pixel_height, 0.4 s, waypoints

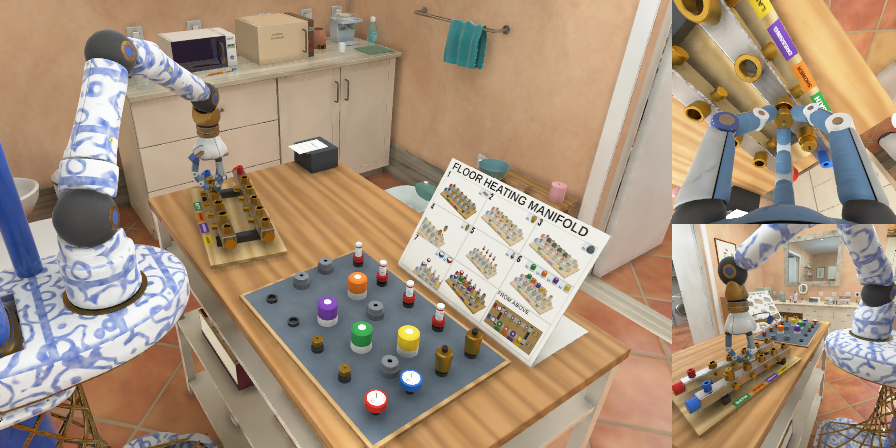R -339 691 1339, -2 100 -2, -71 0 71, 18, tips 0 -18 146, 15 9 146, -14 8 147. Base. Camera 801, 1 52 85, 100 -1 0

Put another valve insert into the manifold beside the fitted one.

R213187100500500500499t500499500m500500500 B500500499
